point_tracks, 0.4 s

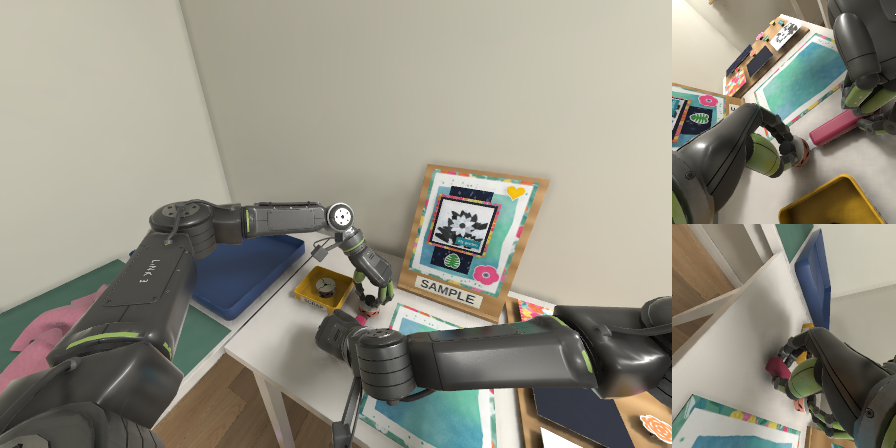R 17 262 482, 26 53 80, -85 -27 45, 21, tips 15 29 124, 24 64 125, 5 64 125, -10 43 56, -22 42 51. L 86 187 557, 1 86 52, -85 -26 46, 19, tips 18 -26 124, 24 -58 124, 6 -63 125, -10 -43 56, -22 -42 51. Base. Camera 493, 0 -86 -51
0: (326.6, 338.3, 0.385)
1: (351.0, 350.0, 0.473)
2: (334.7, 340.3, 0.491)
3: (0.015, 0.029, 0.124)
4: (0.024, 0.064, 0.125)
5: (0.005, 0.064, 0.125)
6: (-0.010, 0.043, 0.056)
7: (-0.022, 0.042, 0.051)
10: (373.2, 261.3, 0.495)
11: (362.5, 295.1, 0.566)
12: (377.0, 301.6, 0.548)
13: (0.018, -0.026, 0.124)
14: (0.024, -0.058, 0.124)
15: (0.006, -0.063, 0.125)
16: (-0.010, -0.043, 0.056)
17: (-0.022, -0.042, 0.051)
base: (0.000, 0.000, 0.000)

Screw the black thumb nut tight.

0: (326.1, 338.7, 0.384)
1: (347.5, 348.5, 0.475)
2: (337.1, 342.4, 0.487)
3: (0.018, 0.051, 0.116)
4: (0.022, 0.053, 0.122)
5: (0.005, 0.053, 0.121)
7: (-0.021, 0.041, 0.051)
10: (373.3, 261.1, 0.496)
11: (357.9, 292.8, 0.573)
12: (382.1, 303.6, 0.543)
13: (0.016, -0.017, 0.124)
14: (0.024, -0.077, 0.125)
15: (0.006, -0.076, 0.125)
16: (-0.010, -0.041, 0.061)
17: (-0.022, -0.040, 0.056)
